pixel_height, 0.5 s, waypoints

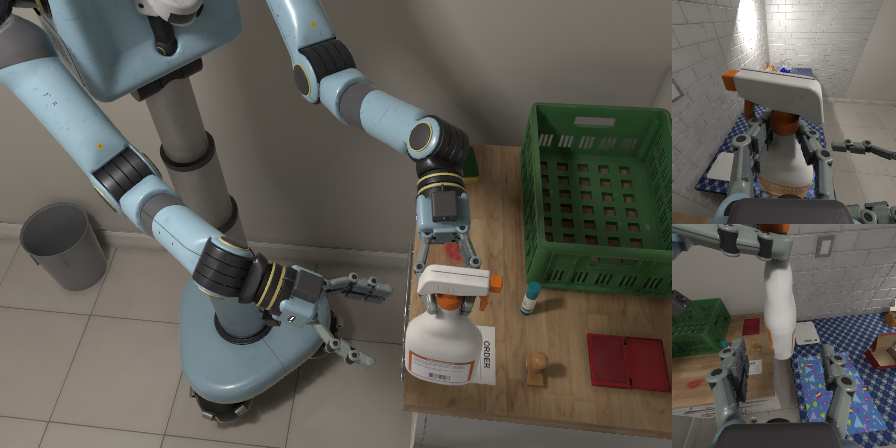R 13 831 429, 88 43 -20, -22 0 -98, 88. L 103 737 410, -1 25 -97, -100 5 2, 30. Camera 1243, -4 80 59, 100 5 0

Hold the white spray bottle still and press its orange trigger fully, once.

R376327412 L447304510499500500491
